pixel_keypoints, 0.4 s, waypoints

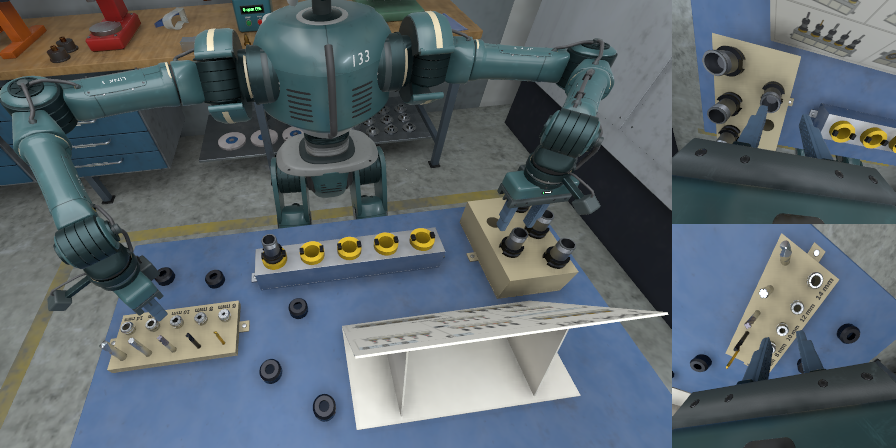R -351 160 635, 2 64 76, -79 -46 41, 34. L 360 -4 661, 3 64 77, -99 12 -6, 46. Base. Camera 690, -3 -64 -77

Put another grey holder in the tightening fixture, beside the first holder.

R285574500 L706455557665519549695513549 B500500500
